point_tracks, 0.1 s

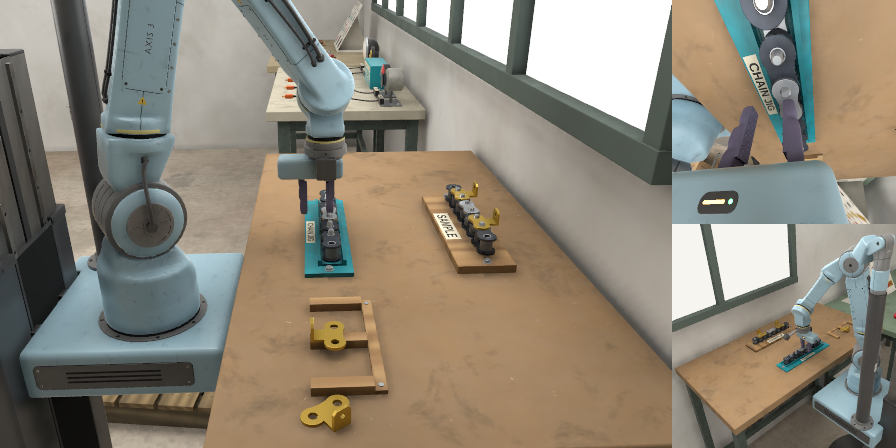R -17 -31 986, 0 92 40, 100 -2 4, 31. Camera 422, 0 -92 -40
0: (324.2, 135.1, 0.938)
1: (309.9, 204.8, 0.985)
2: (340.2, 204.2, 0.987)

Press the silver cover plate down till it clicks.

0: (325.2, 122.0, 0.913)
1: (309.9, 193.9, 0.960)
2: (341.0, 193.9, 0.961)
